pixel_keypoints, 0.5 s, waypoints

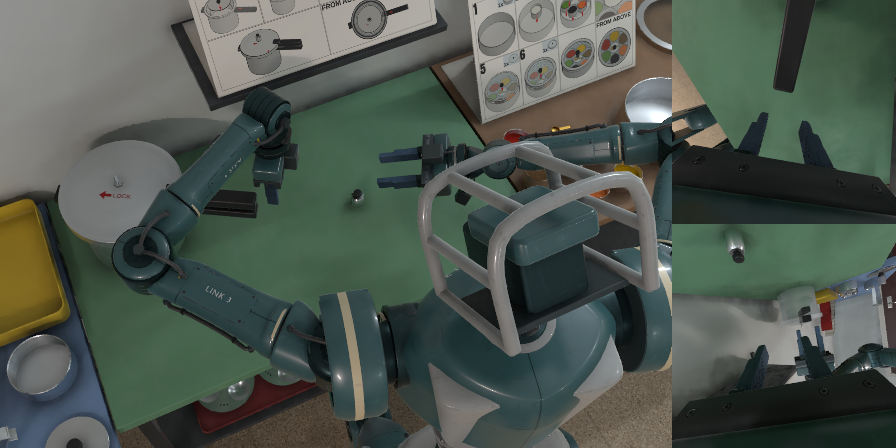R 91 -100 1369, -96 7 29, -9 85 -51, 46. L -110 -68 1342, -1 53 85, 11 -84 53, 44. Base. Camera 1307, 0 -52 -86

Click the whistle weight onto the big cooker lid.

R679373498613363498613405498 L490385562493423557488462558
